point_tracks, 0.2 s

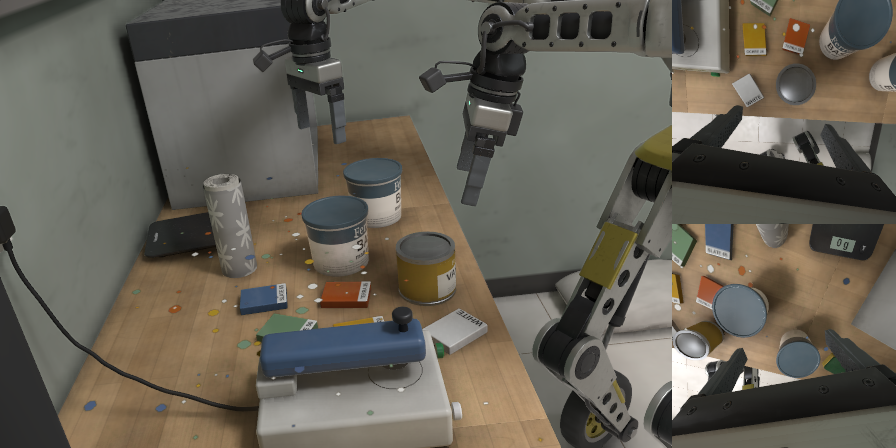R -27 -167 1096, 11 89 45, -54 -33 78, 110. L 186 -65 886, -15 87 47, 12 -46 88, 110. Camera 562, -11 -89 -45
0: (311.0, 58.5, 1.042)
1: (339.8, 135.6, 1.046)
2: (301.2, 119.9, 1.147)
10: (489.6, 95.4, 0.829)
11: (464.0, 160.2, 0.943)
12: (469.9, 196.8, 0.829)

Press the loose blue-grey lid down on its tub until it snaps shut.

done
